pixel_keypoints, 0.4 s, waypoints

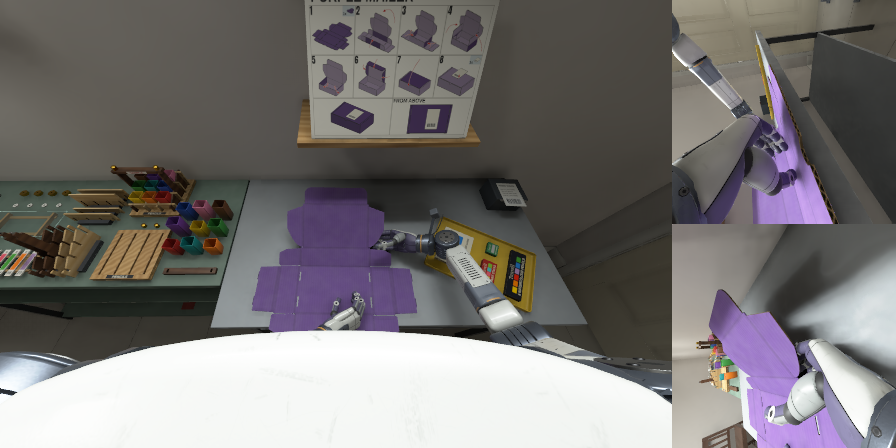R 131 59 759, -97 18 -14, -18 -24 95, 71, tips 15 5 125, 20 92 125, 4 90 125, -12 90 122, -28 92 108. L 33 247 715, 1 -43 90, -100 5 4, 31, tips 13 -23 124, 17 -68 124, 4 -71 125, -12 -72 122, -28 -74 109. Base. Head 0 57. Camera 1548, 0 -54 -84

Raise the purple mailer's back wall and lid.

R570510490543532494533518479t500500500i502493500m500500500r500500500 L510664515499616514517615515t505501500i507493502m500500500l500500500 B500500500
